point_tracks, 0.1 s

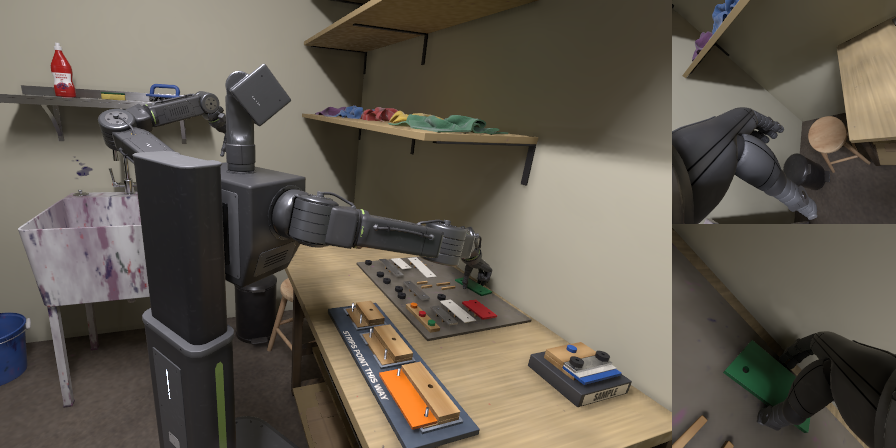R 461 201 1202, -5 95 32, 89 -10 45, 61, tips 13 3 104, 20 76 105, 5 76 105, -8 34 55, -18 33 50. L -383 -265 1339, -6 95 31, -60 22 -77, 81, tips 13 10 103, 18 -89 104, 3 -90 105, -11 -90 102, -24 -88 86. Base. Camera 559, 6 -95 -31
0: (478.9, 250.0, 1.163)
1: (463.7, 285.1, 1.183)
2: (480.8, 280.8, 1.220)
3: (0.013, 0.003, 0.104)
4: (0.020, 0.076, 0.105)
5: (0.005, 0.076, 0.105)
6: (-0.008, 0.034, 0.055)
7: (-0.018, 0.033, 0.050)
10: (231.5, 118.8, 1.302)
11: (221.2, 153.0, 1.300)
12: (243.3, 151.3, 1.378)
13: (0.013, 0.010, 0.103)
14: (0.018, -0.089, 0.104)
15: (0.003, -0.090, 0.105)
16: (-0.011, -0.090, 0.102)
17: (-0.024, -0.088, 0.086)
base: (0.000, 0.000, 0.000)

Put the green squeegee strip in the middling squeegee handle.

0: (478.8, 250.4, 1.164)
1: (464.4, 285.3, 1.185)
2: (479.9, 281.5, 1.218)
3: (0.013, 0.009, 0.104)
4: (0.020, 0.071, 0.105)
5: (0.005, 0.071, 0.105)
7: (-0.018, 0.033, 0.051)
10: (231.7, 118.8, 1.302)
11: (221.4, 153.0, 1.300)
12: (243.4, 151.3, 1.377)
